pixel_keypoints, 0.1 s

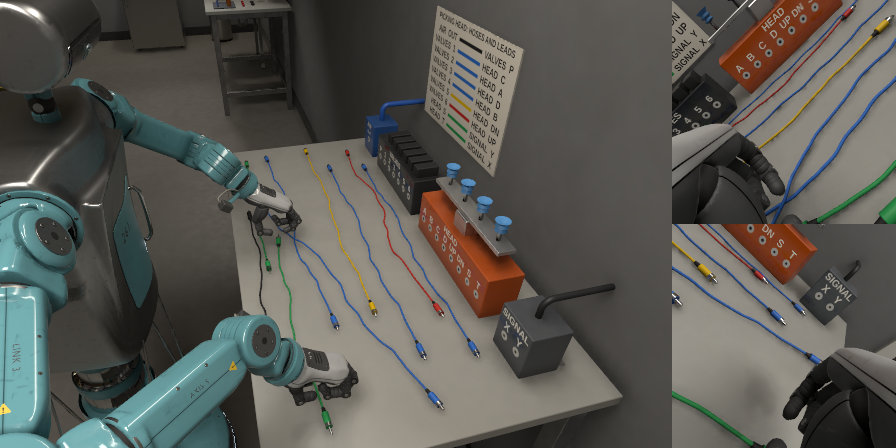R -19 283 752, 0 80 60, 97 -15 20, 11, tips 18 28 107, 17 66 108, 7 44 74. L -137 25 1095, 1 80 60, -97 15 -19, 12, tips 18 -28 106, 17 -66 108, 6 -44 74. Base. Camera 716, 0 -80 -60

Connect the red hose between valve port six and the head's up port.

R486688498479760499496754497t500500500i500500500m500500500 L437449499436515500446512499t500500500i500500500m500500500 B500500500
